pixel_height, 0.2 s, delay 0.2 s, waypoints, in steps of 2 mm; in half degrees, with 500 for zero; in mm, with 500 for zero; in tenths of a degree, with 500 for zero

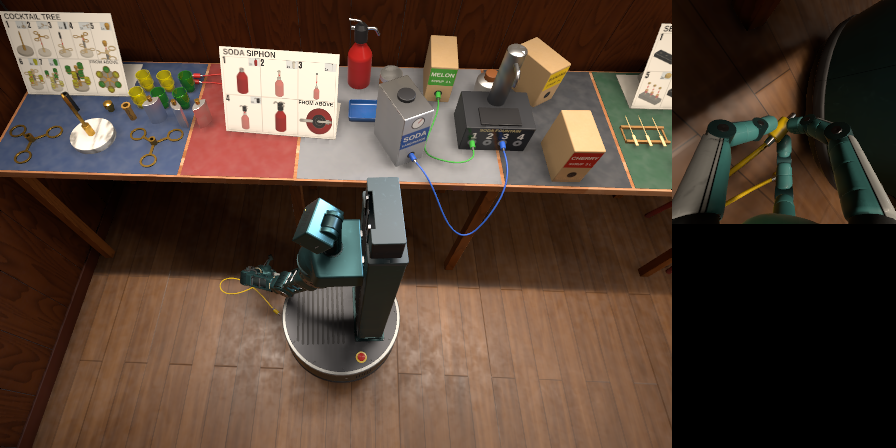R -289 1964 777, 67 74 -2, 35 -34 -87, 14, tips 0 -18 149, 11 6 149, -14 8 149. Base. Camera 2069, -1 87 49, 100 1 0

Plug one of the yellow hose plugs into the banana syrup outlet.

R280279065500500500486t499519490i482489487m521482484
